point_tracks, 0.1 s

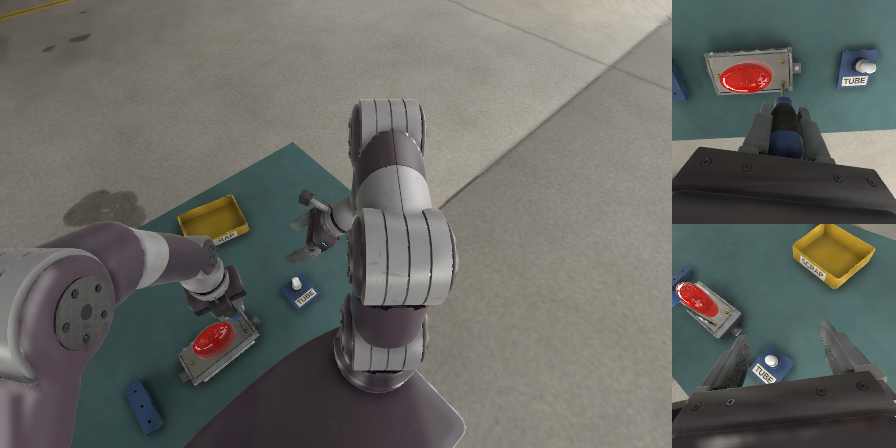R -101 43 804, -73 36 58, 5 -82 57, 85. L -223 177 690, 0 57 82, 89 -38 26, 30. Base. Camera 861, 0 -58 -82
0: (328.8, 222.7, 0.735)
1: (290.9, 259.5, 0.774)
2: (295.9, 222.7, 0.834)
10: (210.8, 283.8, 0.591)
11: (240.2, 302.3, 0.697)
12: (216.9, 313.0, 0.684)
base: (0.000, 0.000, 0.000)

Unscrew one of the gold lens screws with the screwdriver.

0: (328.8, 222.6, 0.735)
1: (290.9, 259.5, 0.774)
2: (295.9, 222.7, 0.834)
10: (211.8, 284.6, 0.595)
11: (239.2, 305.6, 0.697)
12: (219.6, 310.9, 0.690)
